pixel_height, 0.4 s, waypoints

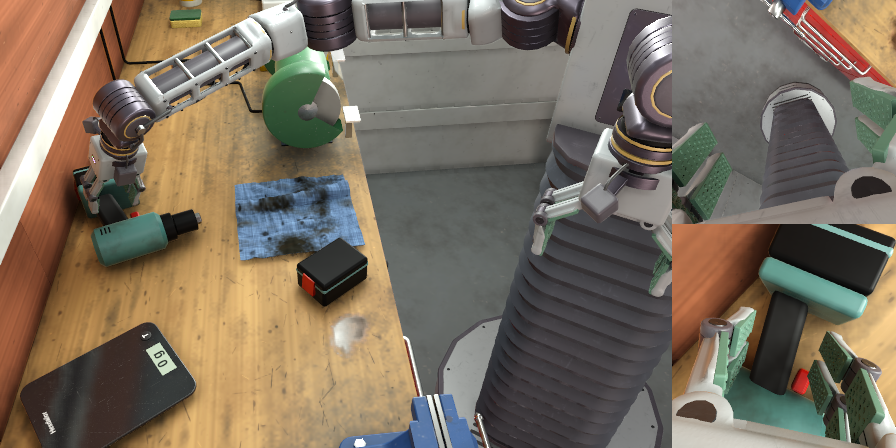R -423 718 869, -37 91 19, 80 21 57, 62. L 291 478 464, 0 100 0, -87 0 49, 112. Camera 807, 0 67 74, 100 0 0

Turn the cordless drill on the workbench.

R107211034500500500500 L597259329500500500500
